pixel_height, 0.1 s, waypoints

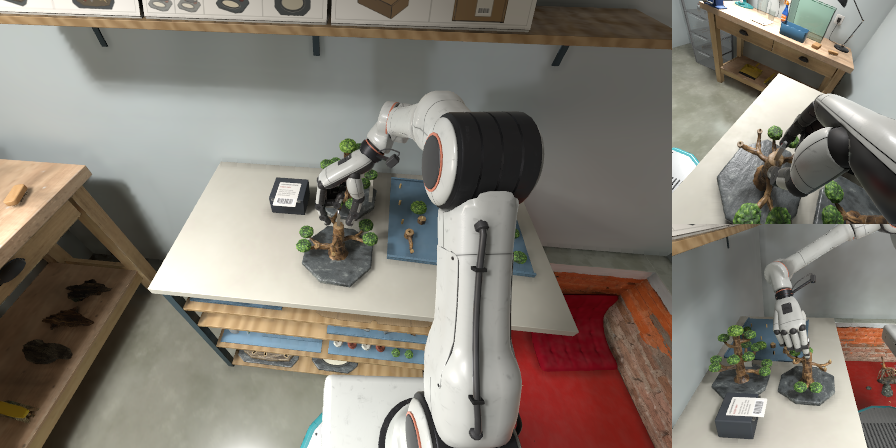R 7 617 547, 0 95 -30, -100 1 5, 21, tips 22 36 177, 22 96 178, 9 61 105, -14 57 93, -30 56 85. Base. Camera 786, 0 76 65, 100 0 0

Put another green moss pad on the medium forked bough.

R337218168499500500503t500495501i498507501m500500500r500500500l500500500 B500500500
